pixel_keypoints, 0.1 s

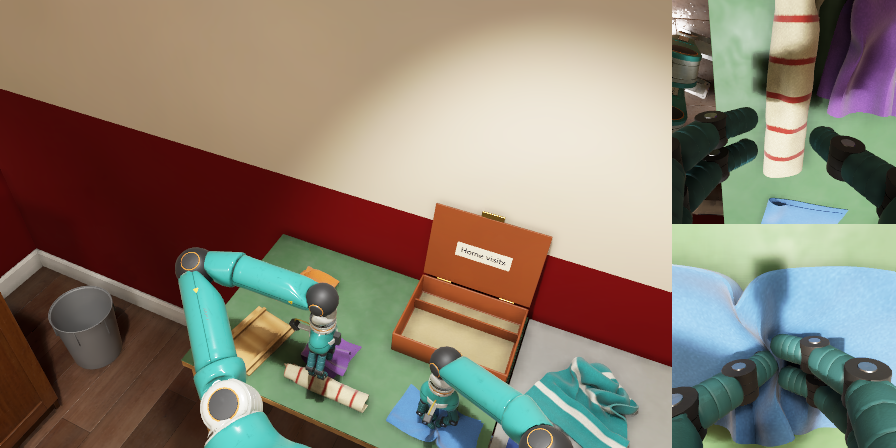R 236 475 1454, -1 75 67, -90 -30 32, 0, tips 0 -13 144, 12 0 145, -12 3 144. L -27 335 1452, 1 74 67, 42 -61 67, 33, tips 0 25 145, 12 -25 146, -12 -25 146. Base. Camera 1336, 0 -75 -66

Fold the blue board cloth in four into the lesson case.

R602748498602793497591786499t500512495i500491496m500492496 L487660500493691502482721498t500500500i500499500m500500501 B500500500
